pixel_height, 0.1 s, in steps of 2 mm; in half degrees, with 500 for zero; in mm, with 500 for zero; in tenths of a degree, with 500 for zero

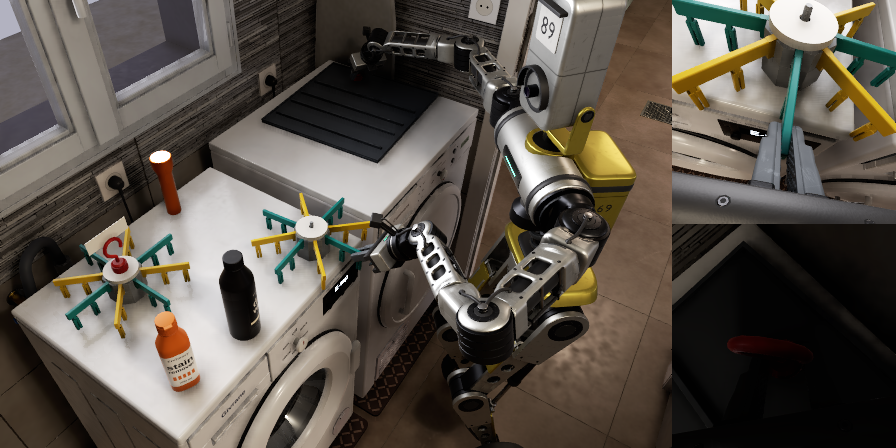R 80 943 1731, -25 82 51, 90 0 44, 31. L 57 942 891, -64 65 41, 54 0 84, 7. Base. Camera 1915, 0 69 73, 100 0 0

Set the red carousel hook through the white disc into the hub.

R363075488500494500490 L358254486500500500499 B500500500
